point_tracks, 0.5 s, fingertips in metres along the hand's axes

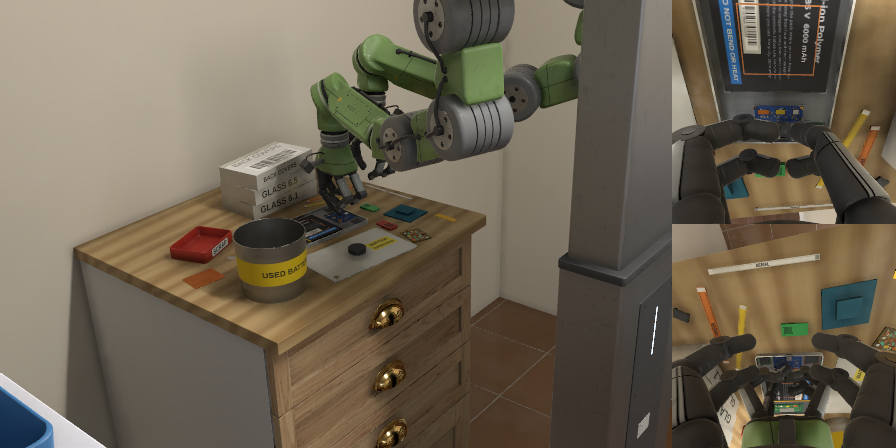R 67 -108 1815, -5 94 33, 64 29 -72, 52, tips 19 -34 133, 18 34 133, -18 34 134, -18 -34 134. L 4 -31 1791, 4 90 43, -64 -31 71, 0, tips 0 -5 144, 18 -11 108, -18 -11 108, -18 11 108. Base. Camera 1628, -6 -91 -41
0: (369.4, 118.7, 1.775)
1: (354.9, 169.0, 1.841)
2: (377.0, 177.2, 1.789)
3 thumb: (0.019, -0.034, 0.133)
4 index: (0.018, 0.034, 0.133)
5 middle: (-0.018, 0.034, 0.134)
6 ring: (-0.018, -0.034, 0.134)
10: (334.6, 156.2, 1.740)
11: (333.9, 207.3, 1.798)
12: (339.9, 210.1, 1.784)
13 thumb: (0.000, -0.005, 0.144)
14 index: (0.018, -0.011, 0.108)
15 middle: (-0.018, -0.011, 0.108)
16 ring: (-0.018, 0.011, 0.108)
base: (0.000, 0.000, 0.000)

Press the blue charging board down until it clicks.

0: (369.1, 118.7, 1.776)
1: (354.6, 169.0, 1.841)
2: (376.7, 177.2, 1.790)
4 index: (0.018, 0.034, 0.134)
6 ring: (-0.018, -0.035, 0.134)
10: (335.5, 154.8, 1.736)
11: (335.0, 206.2, 1.794)
12: (341.8, 209.2, 1.778)
13 thumb: (0.000, 0.008, 0.150)
14 index: (0.018, -0.012, 0.109)
15 middle: (-0.018, -0.011, 0.109)
